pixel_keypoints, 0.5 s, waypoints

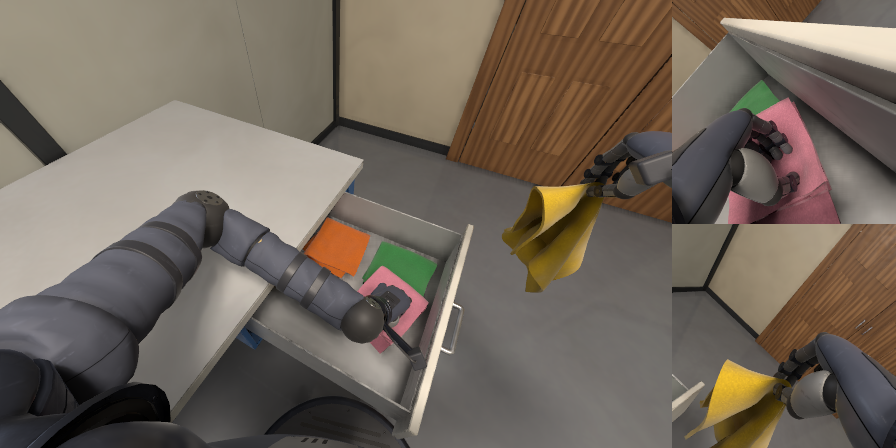R 388 -53 405, 8 35 93, 21 -92 33, 0, tips 16 45 122, 21 60 126, 4 60 125, -13 53 121, -28 55 109. L 130 224 638, 3 62 78, -68 59 -44, 23, tips 15 -29 124, 21 -66 125, 4 -67 125, -13 -68 121, -28 -70 109. Base. Head 12 50. Camera 1279, 0 -64 -76

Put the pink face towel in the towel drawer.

R845367499t503524487i499481492m501491496l500500500 L551629473538671471550644482t500508502i500497501m500499500r500500500l500500500 B500500500
